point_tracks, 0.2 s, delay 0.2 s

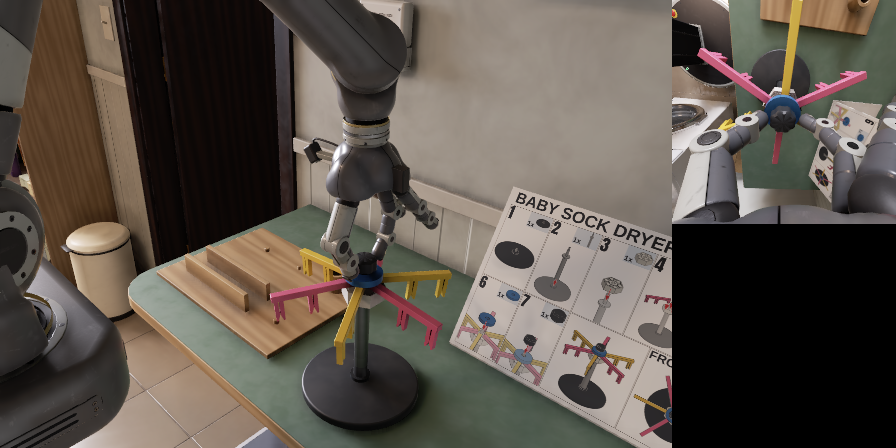R 42 45 799, 2 87 49, 66 -38 65, 42, tips 0 -34 176, 30 124 157, 0 31 178, -30 125 157. Base. Camera 1497, 1 -89 -46
0: (364.9, 177.8, 0.741)
1: (350.6, 263.4, 0.779)
2: (377.5, 245.6, 0.819)
3: (0.000, -0.034, 0.176)
4: (0.030, 0.124, 0.157)
5: (0.000, 0.031, 0.178)
6: (-0.030, 0.125, 0.157)
base: (0.000, 0.000, 0.000)

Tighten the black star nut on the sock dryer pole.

0: (368.0, 178.3, 0.740)
1: (367.8, 266.2, 0.773)
2: (360.5, 242.9, 0.826)
3: (0.000, -0.033, 0.176)
